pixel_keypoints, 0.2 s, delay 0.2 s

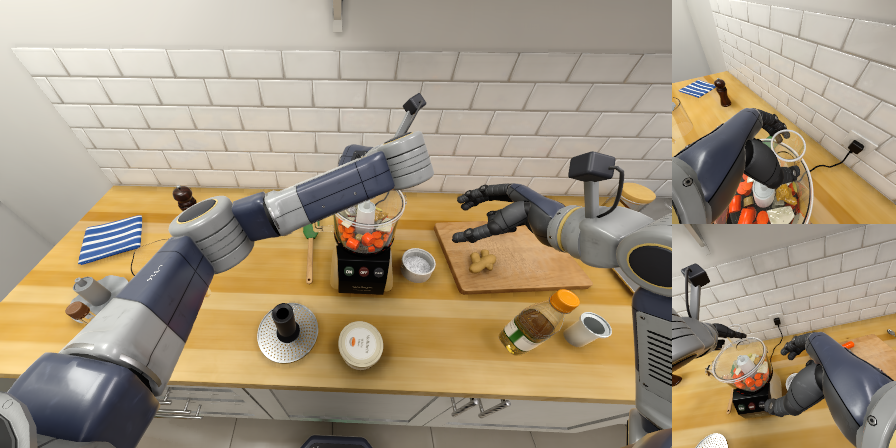R 218 -10 461, -68 24 70, 41 -66 63, 75, tips 15 2 124, 23 91 126, 6 91 125, -10 40 66, -22 39 59. L 74 -126 621, 33 9 94, 87 36 -34, 46, tips 16 -16 125, 24 -76 125, 6 -77 125, -10 -43 56, -22 -42 51. Base. Head 2 46. Camera 656, 0 -69 -72

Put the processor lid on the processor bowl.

R739463501651536499650474506t500499500i500502500m500502500r500500500l500500500 L517390500545423498518409502t500501500i500498500m500498500r500500500l500500500 B500500500 E500500
